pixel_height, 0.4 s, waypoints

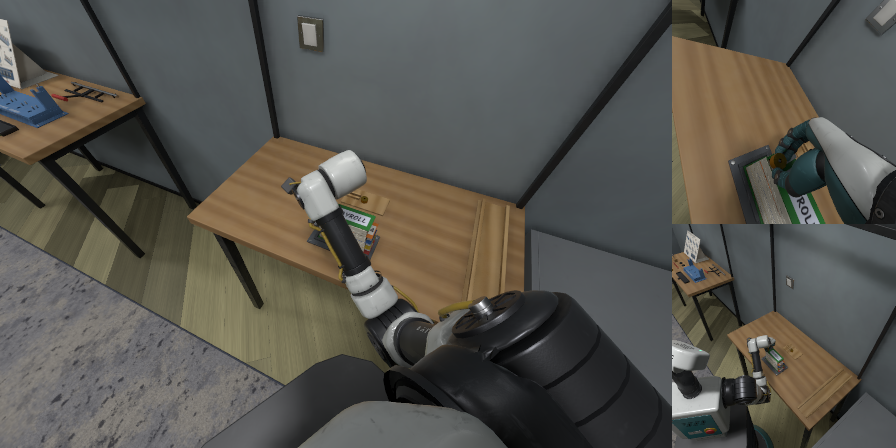R -22 524 488, 0 100 0, -23 0 97, 17, tips 15 31 124, 24 63 125, 6 62 124, -9 40 58, -21 40 53. Base. Head -34 49. Camera 660, 1 77 64, 100 -1 0

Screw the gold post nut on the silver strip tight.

R324207137500595499486t501506499i499496498m500498499r500500500l500501498 B500500500 E500500
